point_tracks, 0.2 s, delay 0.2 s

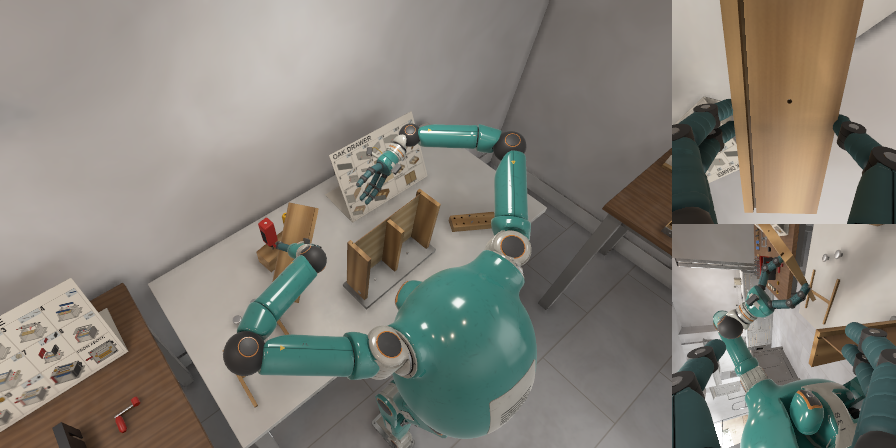R 85 -103 1332, -64 76 -11, 19 30 94, 114, tips 0 -66 146, 12 65 147, -12 65 147. L -125 73 1346, -28 -9 96, -94 -19 -29, 88, tips 0 54 146, 12 -51 147, -12 -51 146. Base. Camera 1403, -2 -60 -80
0: (386.6, 161.0, 1.346)
1: (359.4, 181.4, 1.270)
2: (365.0, 197.5, 1.395)
3: (0.000, -0.066, 0.146)
4: (0.012, 0.065, 0.147)
5: (-0.012, 0.065, 0.147)
10: (303.1, 252.1, 1.231)
11: (278.2, 243.3, 1.330)
12: (311.7, 249.2, 1.362)
13: (0.000, 0.054, 0.146)
14: (0.012, -0.051, 0.147)
15: (-0.012, -0.051, 0.146)
base: (0.000, 0.000, 0.000)

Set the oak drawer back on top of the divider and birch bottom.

0: (362.9, 172.1, 1.344)
1: (337.4, 181.3, 1.239)
2: (338.8, 208.9, 1.349)
3: (0.000, -0.066, 0.145)
5: (-0.012, 0.065, 0.146)
10: (299.2, 255.1, 1.217)
11: (283.3, 228.7, 1.307)
12: (308.1, 243.5, 1.342)
13: (0.000, 0.020, 0.142)
14: (0.012, -0.022, 0.144)
15: (-0.012, -0.022, 0.143)
